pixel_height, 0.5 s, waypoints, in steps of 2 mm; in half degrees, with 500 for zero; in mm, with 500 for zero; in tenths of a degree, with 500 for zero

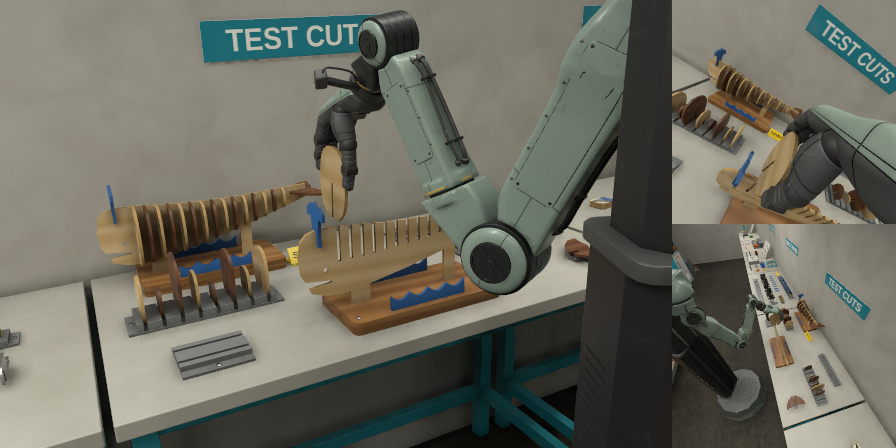R -10 226 993, -10 99 6, -35 -9 93, 88, tips 20 3 149, 28 118 149, 6 102 149, -16 106 145. Base. Camera 1307, -2 31 95, 100 5 0

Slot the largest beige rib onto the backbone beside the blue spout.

R339219497495500497486t503525500i498475502m500500500r500500500 B500500500
